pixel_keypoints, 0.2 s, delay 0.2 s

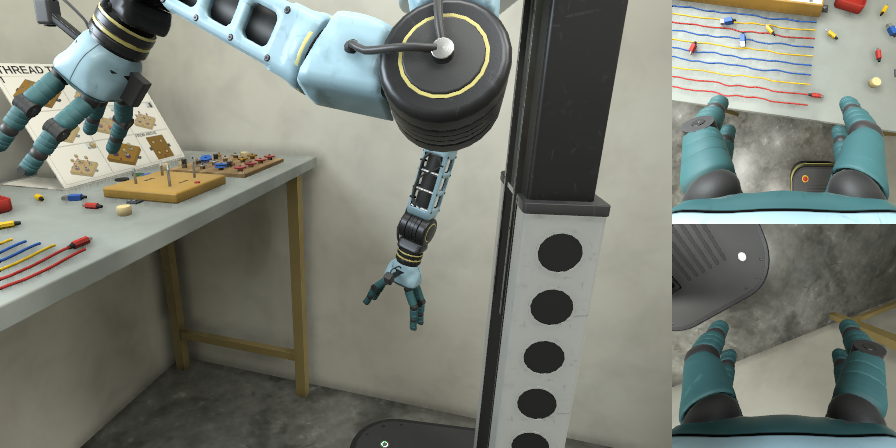R 140 208 1109, -20 91 36, -79 -37 49, 112, tips 19 -66 131, 19 66 131, -19 66 131, -19 -66 131. L -310 -93 520, -62 70 36, 19 -31 93, 112, tips 19 66 131, 19 -66 131, -19 -66 131, -19 66 131. Base. Camera 1076, -1 -95 -31

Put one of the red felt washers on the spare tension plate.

R569561500580645500534608500t500500500i500500500m500500500r500500500 L276247501t500500500r500500500 B516489400
